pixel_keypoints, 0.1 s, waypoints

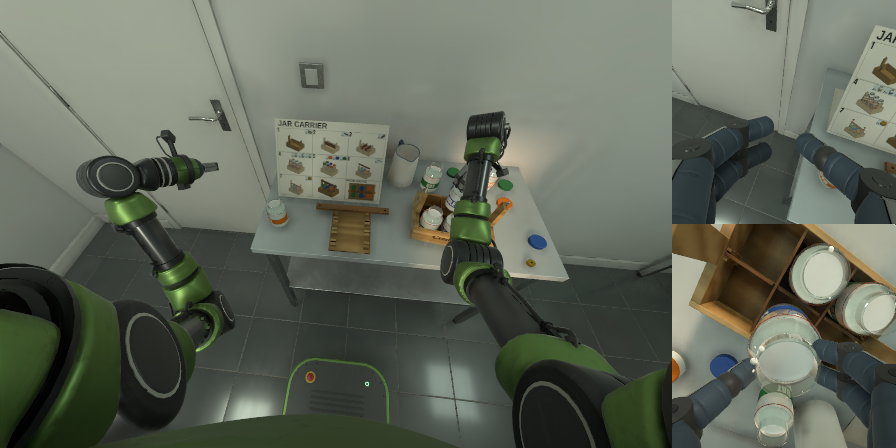R 437 -134 810, 0 57 82, -91 34 -23, 41, tips 0 -28 144, 12 30 146, -12 30 146. L -361 -150 657, -12 -26 96, 99 -13 9, 18, tips 0 18 145, 12 -17 147, -12 -17 147. Base. Head 6 55. Camera 788, 0 -56 -83

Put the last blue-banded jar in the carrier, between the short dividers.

R646399511634438508623445513t500533486i500471490m500471490 L342419499370414499359417500t500500500m500500500 B500499500
